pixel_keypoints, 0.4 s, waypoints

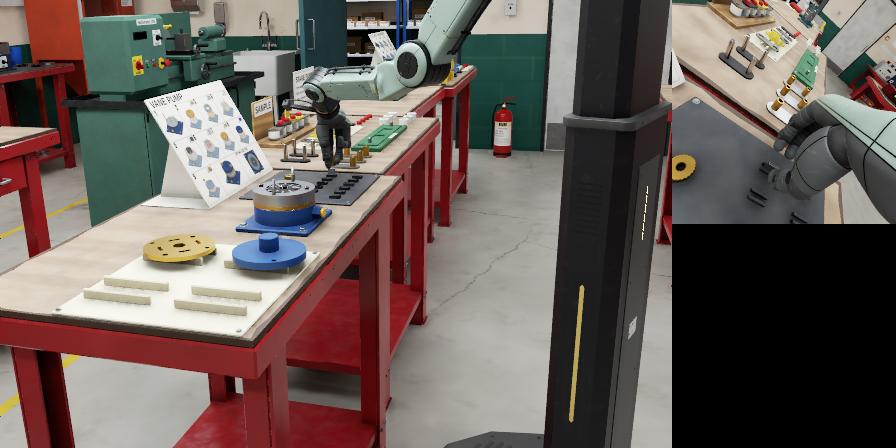R -14 -179 2027, 4 94 35, 29 -34 89, 27, tips 19 33 148, 31 79 150, 8 79 150, -13 49 80. Base. Camera 490, -2 -95 -30

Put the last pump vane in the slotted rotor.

R492345502492411504495406499t500505501i500492500m500492500r500500500 B500500500
